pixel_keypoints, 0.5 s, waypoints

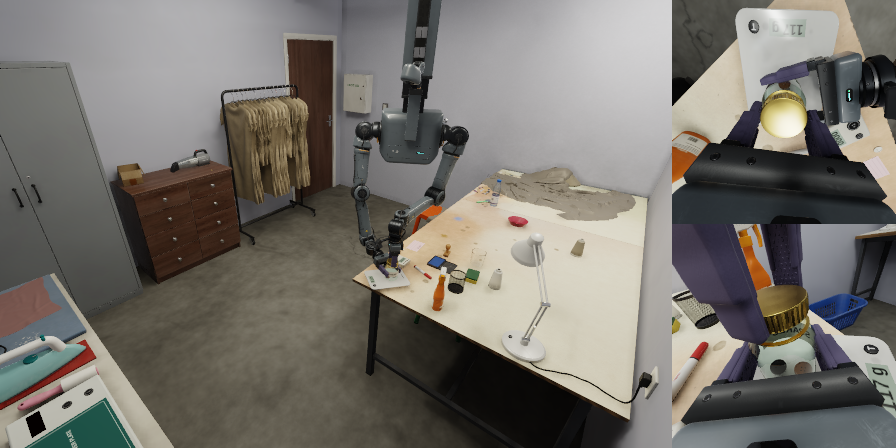R 309 261 1812, 48 58 -66, -87 22 -44, 74. L 304 200 1791, -1 89 46, -3 -46 89, 60. Base. Camera 1125, 1 -89 -46

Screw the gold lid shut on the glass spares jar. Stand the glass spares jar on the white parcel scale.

R543549500561567498550573502 L557527502556551498555561507 B500500500
